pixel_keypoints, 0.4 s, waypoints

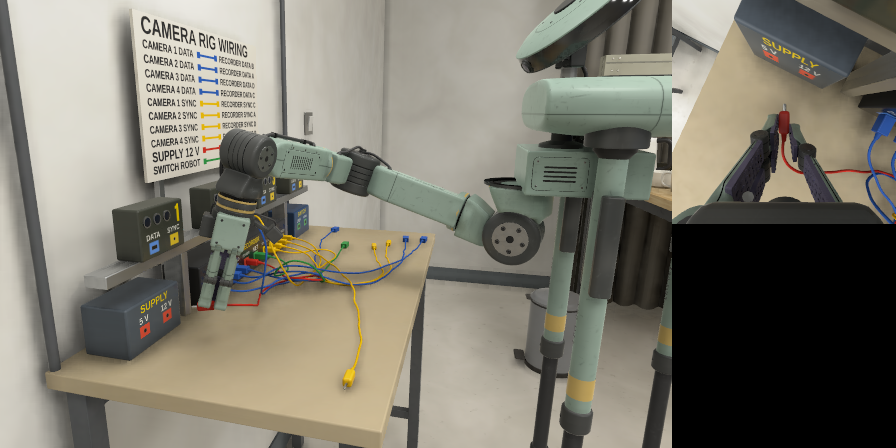R -204 120 797, -27 95 17, -19 -22 96, 13. Base. Camera 381, 0 -97 -23

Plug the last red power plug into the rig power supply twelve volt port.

R383521493366622513370615498
